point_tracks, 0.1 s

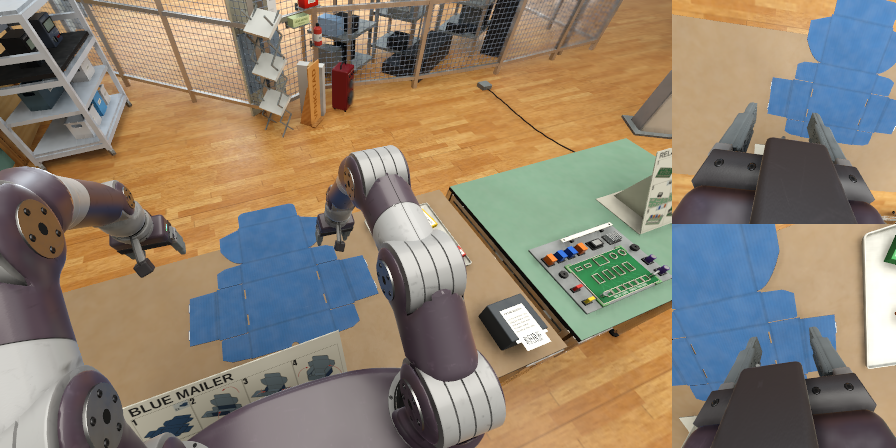R -13 41 954, -12 47 88, 96 -18 22, 70. L -392 61 704, -10 42 90, 96 -20 20, 74. Base. Camera 907, 0 -64 -77
0: (335.3, 217.6, 0.849)
1: (316.3, 239.5, 0.944)
2: (344.7, 233.8, 0.964)
10: (135.4, 228.7, 0.595)
11: (182.7, 245.7, 0.713)
12: (137.9, 255.0, 0.694)
base: (0.000, 0.000, 0.000)

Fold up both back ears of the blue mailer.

0: (334.9, 219.3, 0.859)
1: (316.2, 240.8, 0.953)
2: (344.2, 235.2, 0.974)
10: (147.0, 234.0, 0.627)
11: (191.1, 249.4, 0.744)
12: (148.6, 258.6, 0.726)
